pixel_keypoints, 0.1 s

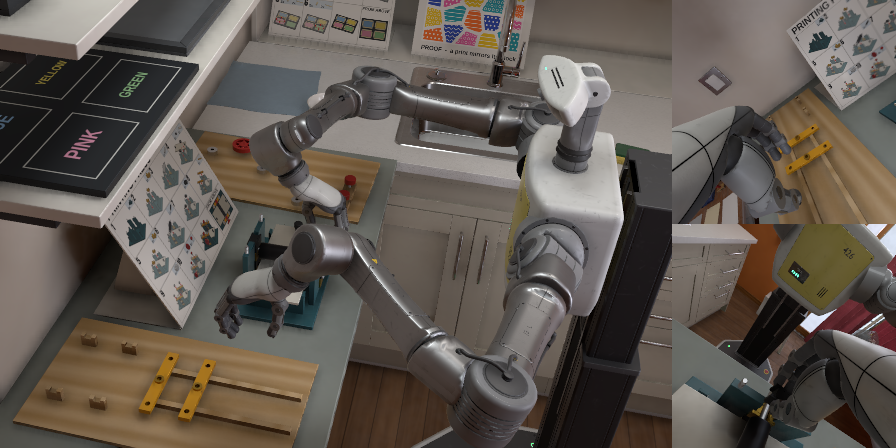R -26 18 1782, -6 80 60, 98 16 -12, 16, tips 16 34 134, 25 66 135, 6 65 135, -12 64 131. L -141 175 1458, -6 80 60, 98 16 -11, 47, tips 13 -19 134, 25 -82 135, 6 -83 135, -12 -83 131. Base. Camera 1235, 6 -80 -60

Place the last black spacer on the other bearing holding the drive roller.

R490441500482510499491512500t500527490i498486494m500492496r500495498 L418571500436655500400645500t500500500i500500500m500499500r500500500 B500500500
